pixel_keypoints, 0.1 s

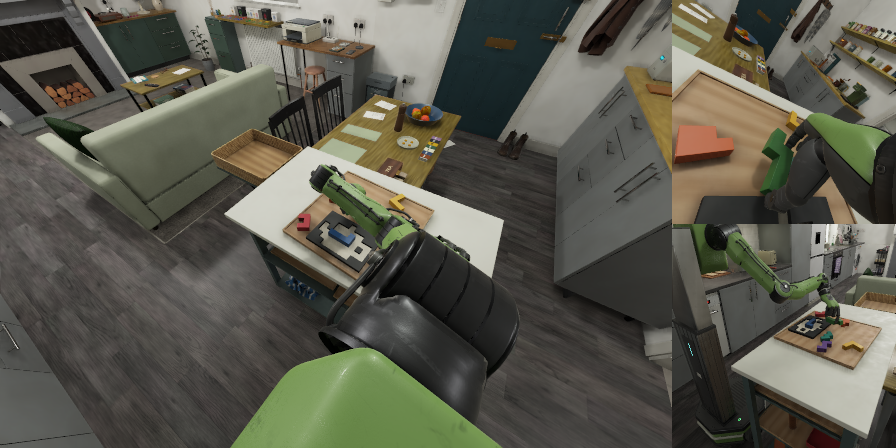R 66 -67 854, 10 63 77, 87 -43 23, 44, tips 15 5 125, 15 85 125, 6 45 63, -10 42 56. Base. Head -53 52. Camera 710, 0 -62 -78

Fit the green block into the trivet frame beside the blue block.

R512443477510482486518470488t501515499i501487499m500500500r500500500 B500500500
